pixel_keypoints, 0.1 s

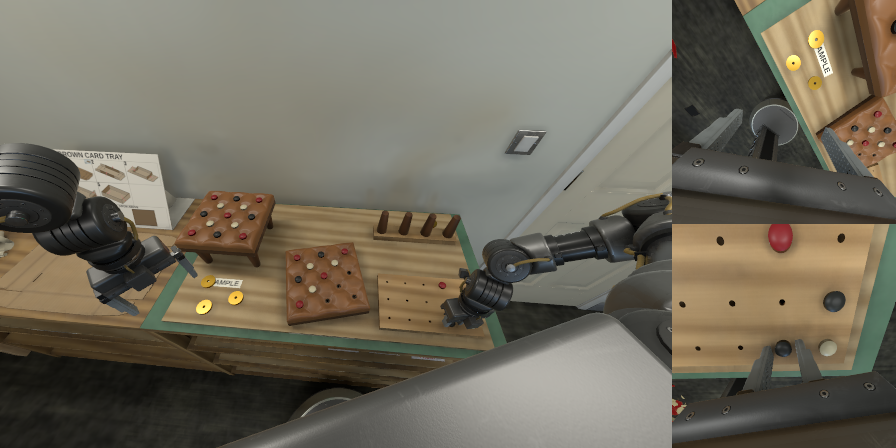R 342 285 681, 0 66 75, 99 -10 8, 32. L -367 140 497, 0 66 75, 71 -53 46, 110. Base. Head -16 49. Camera 749, 0 -66 -75

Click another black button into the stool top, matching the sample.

R633619500612644502618643498 L290550500 B500500500
